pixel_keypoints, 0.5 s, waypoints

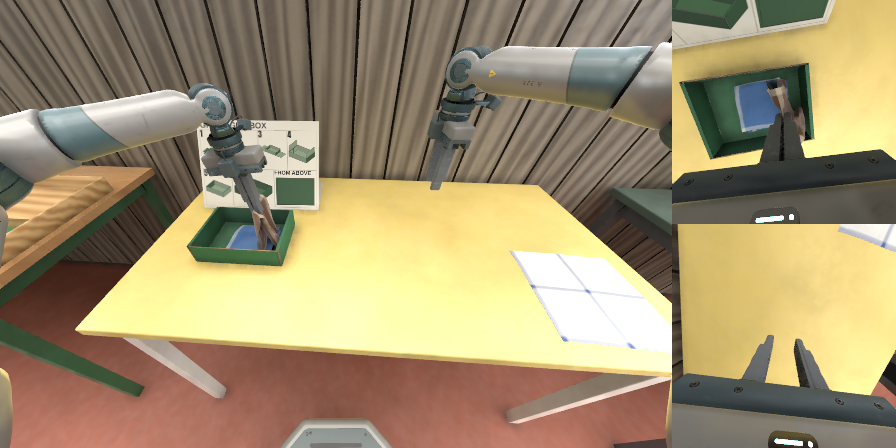R 269 -120 623, 0 74 67, 1 67 -74, 36. L -216 -41 609, 12 75 66, 99 -4 -13, 3. Base. Head 0 41. Camera 507, 0 -75 -66

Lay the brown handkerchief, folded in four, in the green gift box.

R609370501592427501599443500 L394429530421483520411486525 B500500500 E499500
